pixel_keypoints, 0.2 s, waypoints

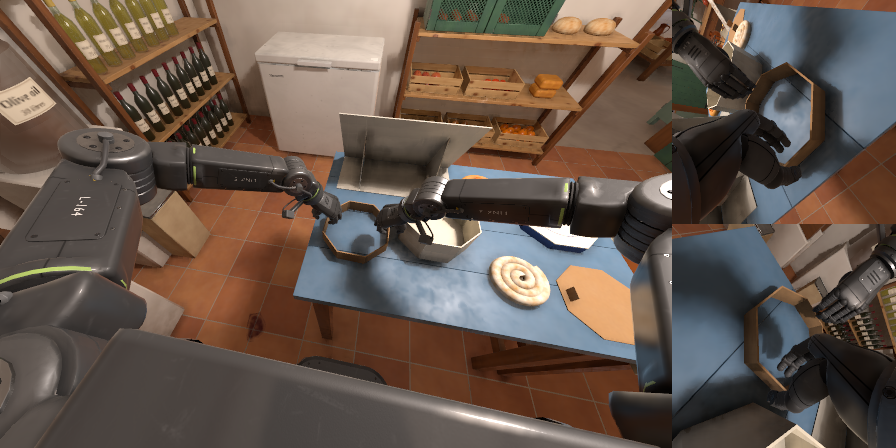R 161 20 648, 29 39 87, -93 -8 35, 28, tips 12 19 104, 18 60 105, 3 60 105, -10 60 102, -23 62 92. L -35 -16 674, -18 31 93, -96 -26 -10, 28, tips 13 -19 104, 18 -59 105, 3 -60 105, -10 -61 102, -23 -62 92. Base. Camera 602, 0 -59 -81

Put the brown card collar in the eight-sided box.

R549490532563516524544514528t500500500i500500499m500500500r500500500l500500500 L494474531479493525496500526t500500500i500500500m500500500r500500500l500500500 B500500500
